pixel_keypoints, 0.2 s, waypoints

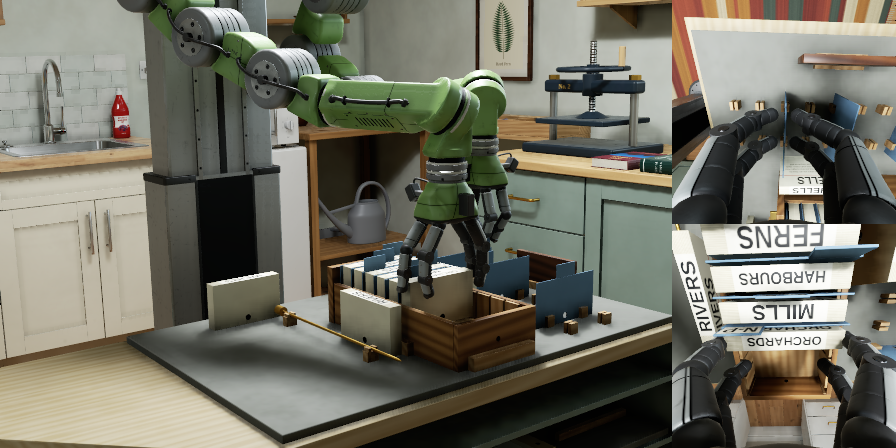R 165 82 1328, 2 98 19, 82 -12 55, 121, tips 18 -69 147, 18 69 146, -18 49 150, -18 -49 150. L 266 20 1630, 2 98 19, 58 15 -80, 13, tips 18 15 147, 18 -14 147, -18 -15 147, -18 15 147. Base. Camera 446, -3 -98 -19

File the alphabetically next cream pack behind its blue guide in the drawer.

R609468501575596504640575498t500499500i500501500m500500500r500500500 L643423501647520503638517498t500496500i500505500m500505500r500495500 B500500500
